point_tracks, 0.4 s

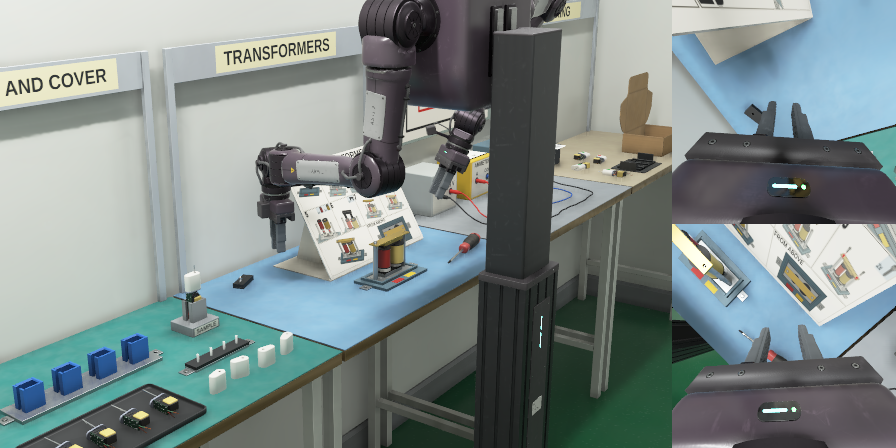R 270 -87 2375, -40 90 17, -22 -28 93, 40. L -139 52 2141, 2 96 29, 43 25 -87, 22. Base. Camera 774, -1 -96 -29
0: (454.8, 149.6, 2.354)
1: (439.7, 193.4, 2.347)
2: (432.3, 187.9, 2.403)
10: (275.5, 196.5, 2.107)
11: (280.8, 246.9, 2.123)
12: (274.3, 242.2, 2.160)
base: (0.000, 0.000, 0.000)

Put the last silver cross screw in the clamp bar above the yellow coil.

0: (454.8, 149.5, 2.354)
1: (439.7, 193.3, 2.347)
2: (432.3, 187.9, 2.403)
10: (246.7, 202.4, 2.110)
11: (255.6, 251.7, 2.134)
12: (241.5, 249.0, 2.155)
